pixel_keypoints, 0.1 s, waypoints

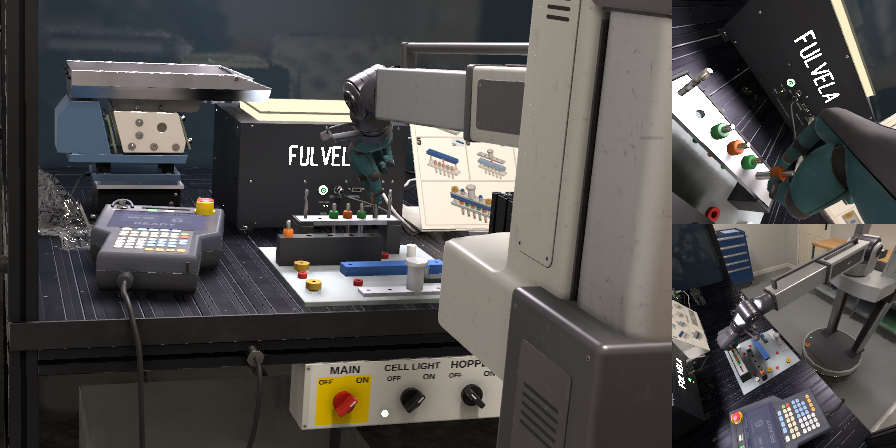R 67 -49 1928, 28 91 31, -27 -24 93, 0, tips 15 37 122, 16 63 122, 7 33 70, -8 29 64, -17 31 56. Base. Camera 509, 6 -97 -23

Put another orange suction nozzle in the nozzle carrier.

R519378502538477501534472504t501509496i501492498m500500500r500499499l501500502 B500501500
